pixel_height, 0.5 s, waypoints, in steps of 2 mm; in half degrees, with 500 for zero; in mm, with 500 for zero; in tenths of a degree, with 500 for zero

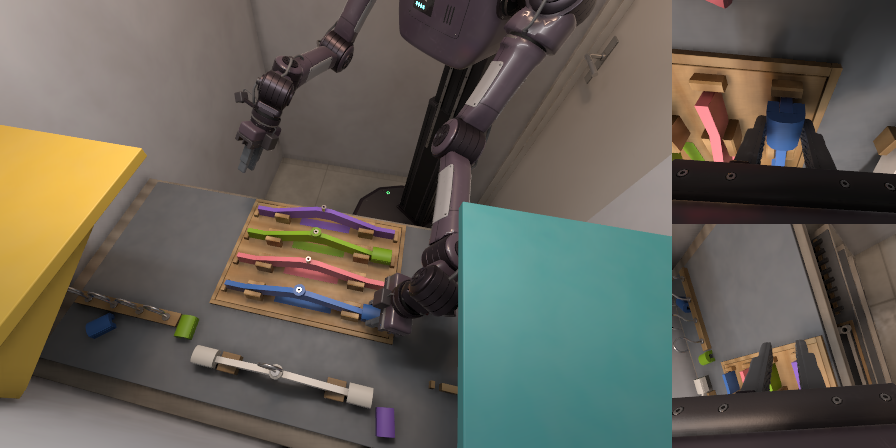R -236 587 559, -47 81 -35, 39 54 75, 24. L 80 679 198, -40 91 8, -22 -1 -98, 35. Base. Camera 1595, 0 84 54, 100 1 0

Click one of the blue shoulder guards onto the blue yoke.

R245167502500500500500 L372313456502500499490 B500500500
